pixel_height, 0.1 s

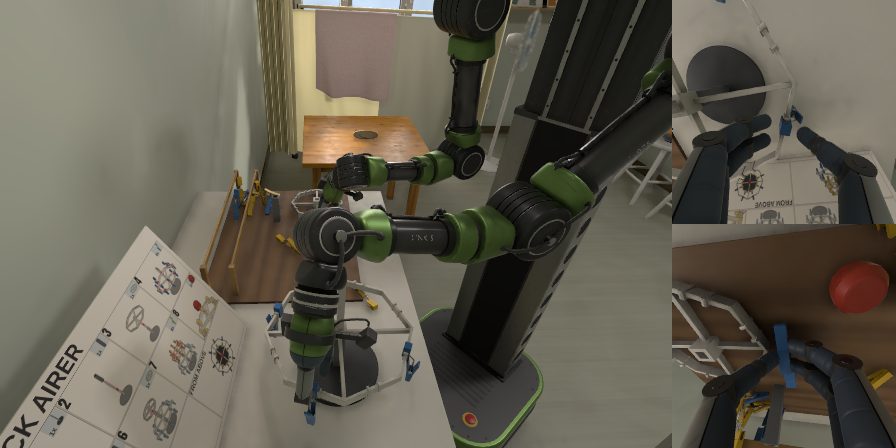R -31 623 903, -35 93 12, 5 15 -99, 6, tips 0 -12 145, 12 12 146, -12 10 147. L -20 522 321, 0 100 0, -21 0 -98, 27, tips 0 23 146, 12 -22 147, -12 -22 146. Base. Camera 662, 2 58 81, 100 -3 0

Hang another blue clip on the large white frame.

R318208065500500500494t500507497i500492497m500494498 L310352178507504501501t500501500i500500500m500500500 B500500500
